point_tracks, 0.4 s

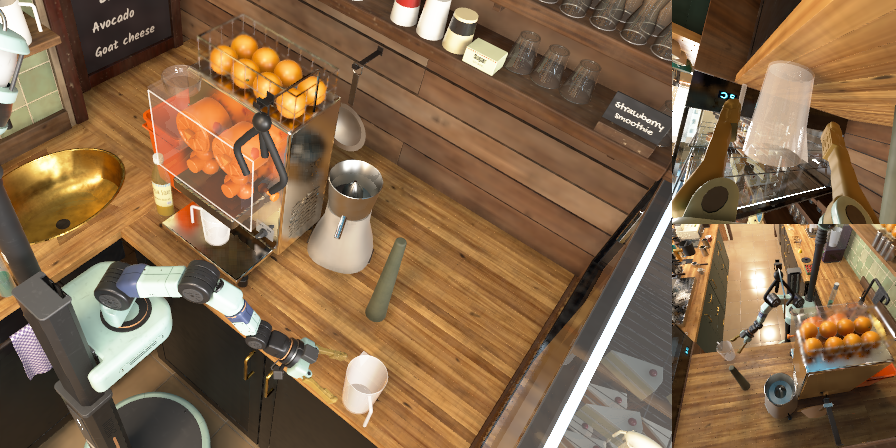R 0 370 1375, 79 52 32, 22 -73 65, 100. Camera 2264, 13 -64 -76
0: (294.7, 353.8, 1.337)
1: (329.5, 399.2, 1.336)
2: (340.3, 354.4, 1.414)

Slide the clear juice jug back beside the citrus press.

0: (307.9, 360.2, 1.348)
1: (342.4, 405.3, 1.347)
2: (352.5, 360.4, 1.425)
